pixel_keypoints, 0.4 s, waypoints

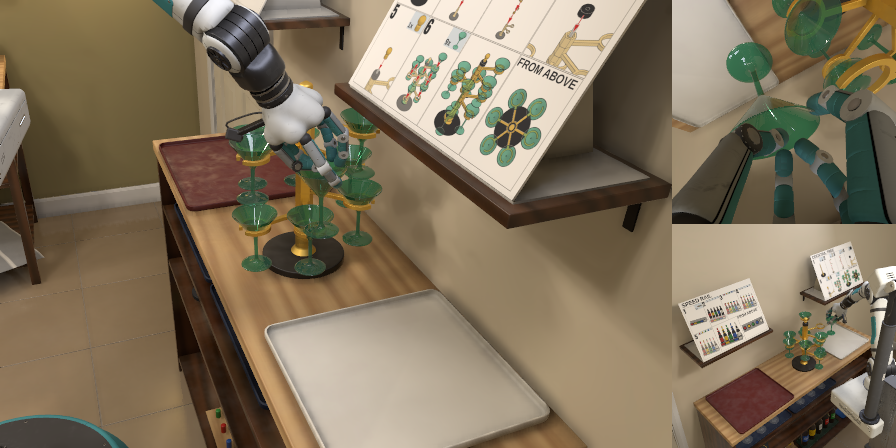R -15 -96 1040, 47 60 64, 72 -69 12, 13, tips 0 -6 145, 44 -14 147, 11 15 147, -11 15 147, -44 -15 147. Base. Camera 1587, 4 -87 -49

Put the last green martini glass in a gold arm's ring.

R413272552446371532462349537t500500501i494501499m501501501r499501501l506501499 B500500500
